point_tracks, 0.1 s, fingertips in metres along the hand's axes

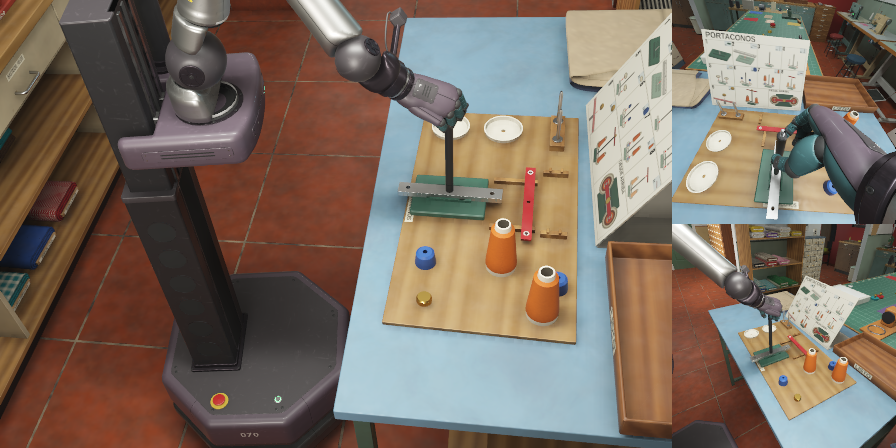R 205 -207 1461, 30 24 92, 89 27 -36, 14, tips 15 26 124, 15 67 126, 6 43 74, -10 40 66, -21 39 60. Base. Camera 1186, -11 -68 -73
0: (434.3, 84.3, 1.350)
1: (437.8, 108.3, 1.467)
2: (455.4, 112.3, 1.455)
3 thumb: (0.015, 0.026, 0.124)
4 index: (0.015, 0.067, 0.126)
5 middle: (0.006, 0.043, 0.074)
6 ring: (-0.010, 0.040, 0.066)
7 little: (-0.021, 0.039, 0.060)
base: (0.000, 0.000, 0.000)

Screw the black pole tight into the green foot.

0: (445.8, 111.1, 1.356)
1: (438.8, 120.0, 1.477)
2: (457.3, 120.2, 1.472)
